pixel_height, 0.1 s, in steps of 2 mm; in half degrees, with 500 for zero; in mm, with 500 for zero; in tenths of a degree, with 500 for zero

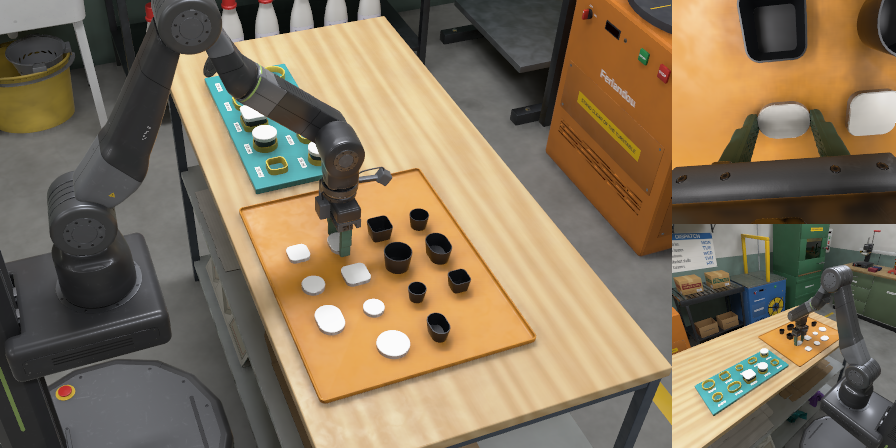R 14 1177 1260, 0 100 0, 34 0 -94, 55. Base. Camera 2015, 0 67 74, 100 -1 0

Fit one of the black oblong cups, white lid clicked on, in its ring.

R338237422500500500490 B500500500
